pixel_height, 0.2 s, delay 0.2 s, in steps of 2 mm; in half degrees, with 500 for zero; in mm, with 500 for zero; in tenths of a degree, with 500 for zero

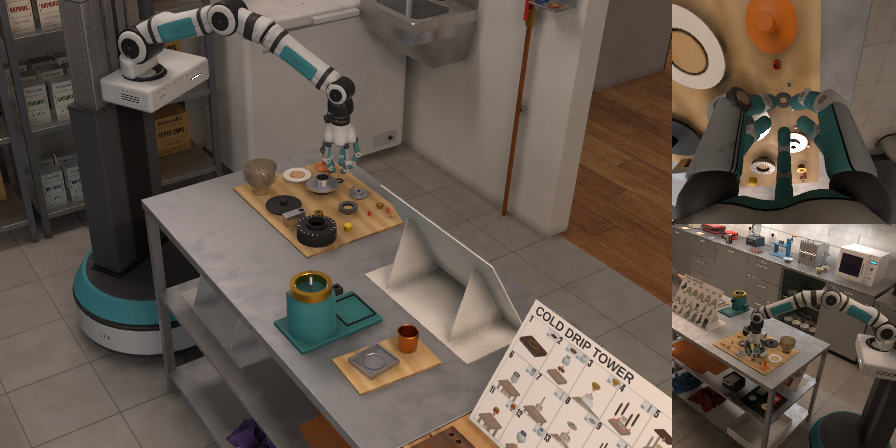R 24 1304 2360, 0 100 0, 86 0 -51, 36, tips 0 -26 147, 24 -8 147, 15 21 147, -15 21 147, -24 -8 146. Base. Camera 2146, 1 54 84, 100 -1 0

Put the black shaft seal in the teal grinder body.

R338166418500501500497t500502499i498501499m499498499r501498499l501501499 B500500500
